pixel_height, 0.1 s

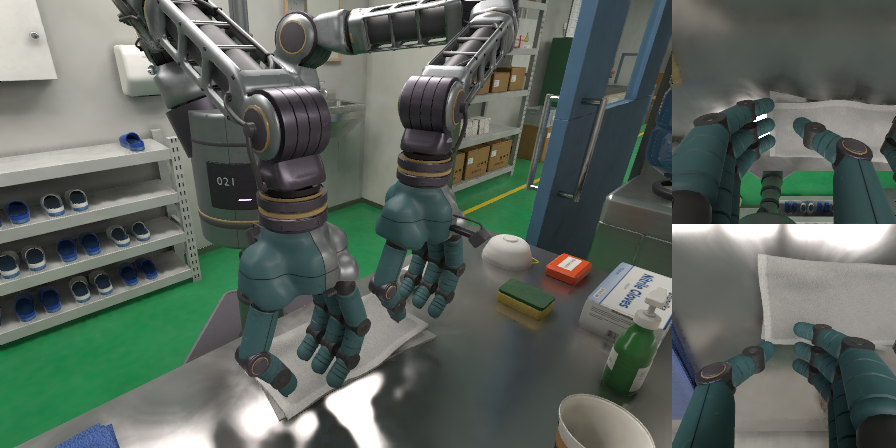R -45 425 423, 2 100 -2, 76 0 65, 31, tips 0 -31 232, 37 28 234, 0 29 235, -37 28 234. L 138 421 582, 0 100 1, -76 0 -65, 31, tips 0 31 232, 37 -28 235, 0 -28 235, -37 -28 235. Camera 493, 0 42 91, 100 -1 0

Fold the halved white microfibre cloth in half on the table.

R302370059500500500501t500499500i500500500m500500500r500500500 L408305062500500500501t500501500i500500500m500500500r500500500
